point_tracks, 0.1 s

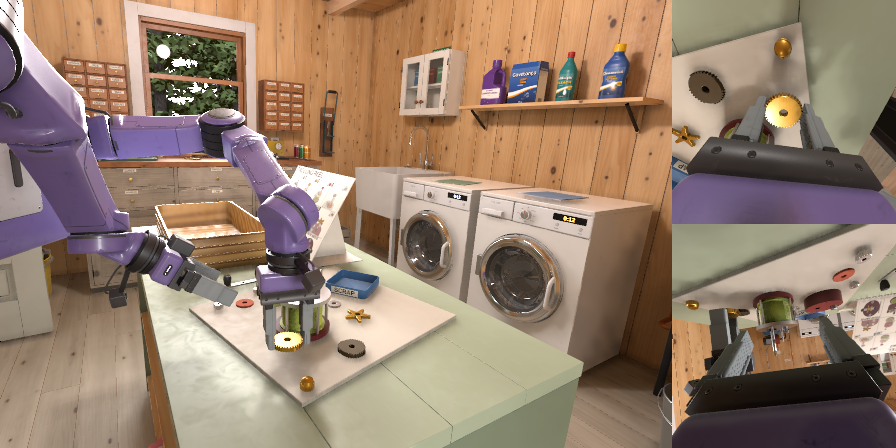R -210 111 682, 68 47 57, -53 -22 82, 94. L -80 189 635, -3 97 23, -94 5 -35, 48. Base. Camera 394, 4 -97 -23
0: (154.6, 256.6, 0.614)
1: (227.5, 296.7, 0.635)
2: (209.5, 274.3, 0.728)
10: (287.2, 268.1, 0.607)
11: (266.5, 339.1, 0.623)
12: (306.6, 332.9, 0.647)
base: (0.000, 0.000, 0.000)

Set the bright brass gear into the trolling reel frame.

0: (163.7, 260.0, 0.619)
1: (235.5, 300.0, 0.639)
2: (217.4, 277.2, 0.733)
10: (290.8, 223.9, 0.603)
11: (272.8, 296.4, 0.620)
12: (306.7, 291.9, 0.642)
